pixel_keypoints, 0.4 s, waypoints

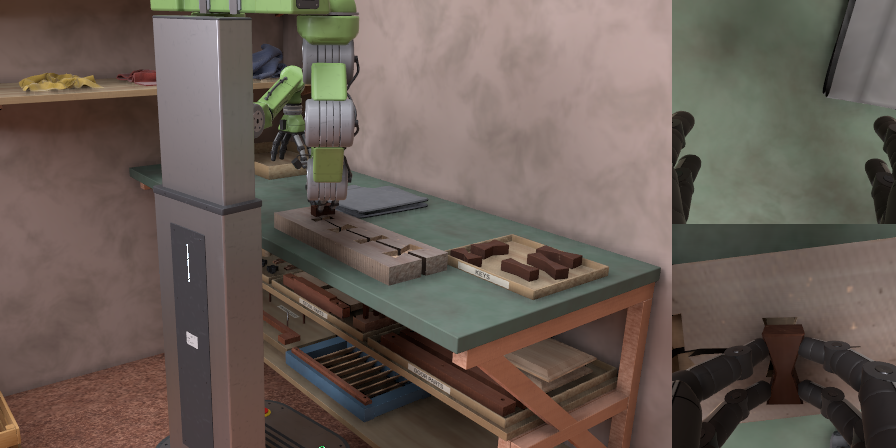R -35 -53 1948, -1 96 29, -49 -26 83, 19, tips 18 -17 146, 18 18 146, -18 18 146, -18 -18 146. L -139 -206 2294, -1 96 29, 71 21 -67, 126, tips 18 74 147, 18 -74 147, -18 -74 147, -18 74 147. Base. Camera 1425, 1 -96 -29

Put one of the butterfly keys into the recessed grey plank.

R486411499488476502484473496t500508497i500487495m500487495r500513495 L456348500472409500441398500 B500500500
